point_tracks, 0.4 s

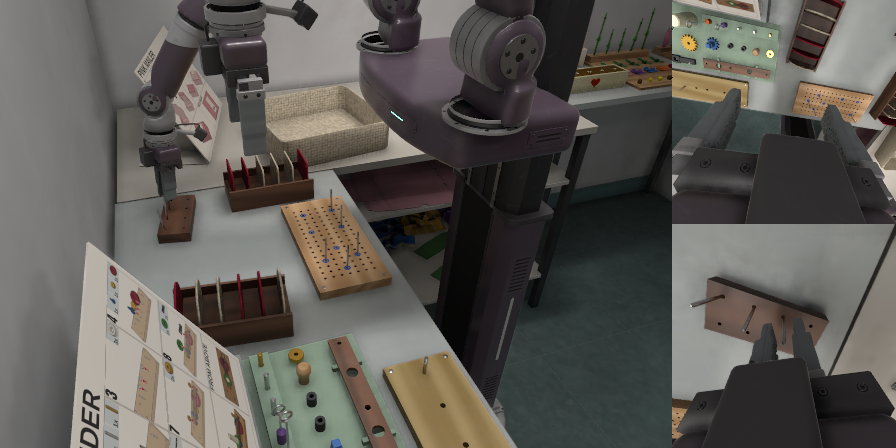R -389 -73 1223, -6 85 52, -62 -44 65, 22. L -116 -125 693, -1 82 58, -32 -55 77, 94. Base. Camera 718, 1 -82 -58
0: (160.3, 142.4, 1.161)
1: (169.9, 194.7, 1.210)
2: (162.4, 187.5, 1.237)
10: (236.6, 32.3, 0.624)
11: (238.0, 110.0, 0.737)
12: (254.7, 145.7, 0.648)
base: (0.000, 0.000, 0.000)

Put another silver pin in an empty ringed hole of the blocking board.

0: (161.4, 145.4, 1.165)
1: (170.5, 197.5, 1.213)
2: (163.1, 190.2, 1.240)
10: (236.8, 32.3, 0.623)
11: (238.3, 109.9, 0.737)
12: (255.1, 145.6, 0.648)
